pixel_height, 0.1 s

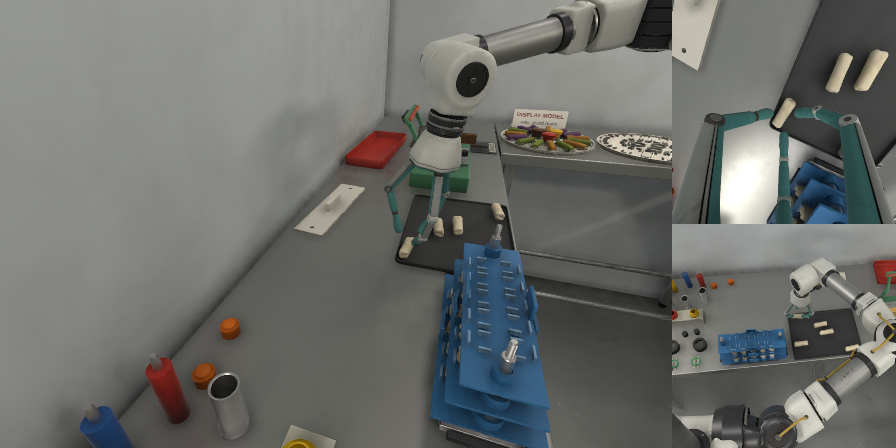R 143 361 562, -14 99 6, 89 15 -43, 38, tips 0 -25 200, 22 13 200, -22 13 200. Base. Camera 414, -1 52 86, 100 2 0

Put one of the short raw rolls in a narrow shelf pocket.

R410236041500500500501t500500500i500500500m500500500 B500500500
